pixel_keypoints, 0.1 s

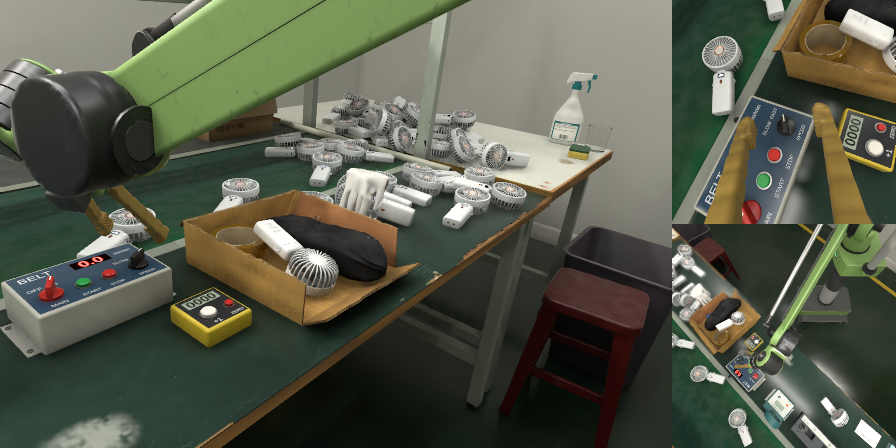R -290 6 709, 2 44 90, 99 13 -9, 66. Camera 1192, 8 -91 -40

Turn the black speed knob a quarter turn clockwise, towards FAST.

R255414441248478445332492455
